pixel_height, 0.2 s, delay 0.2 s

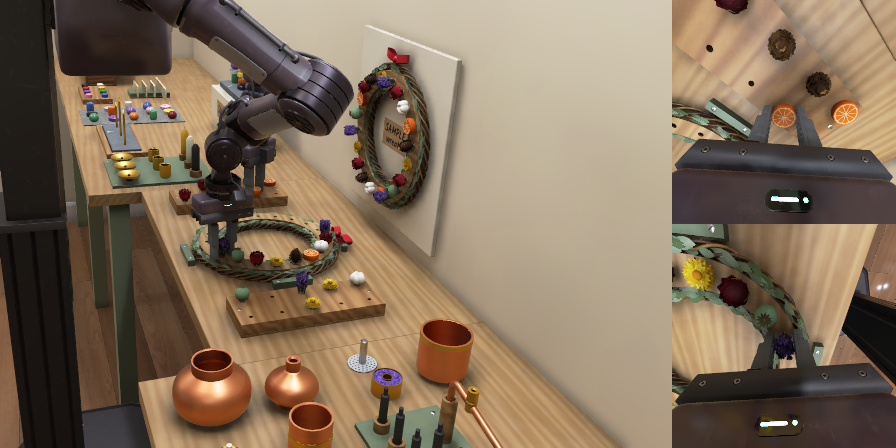R -182 626 1275, 0 100 0, -84 0 -55, 24. L -154 621 1612, 0 100 0, 48 0 88, 31. Base. Camera 664, 3 40 92, 100 -7 0

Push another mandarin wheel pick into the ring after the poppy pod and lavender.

R221249039500500500512 L252164109500503500469 B500500500
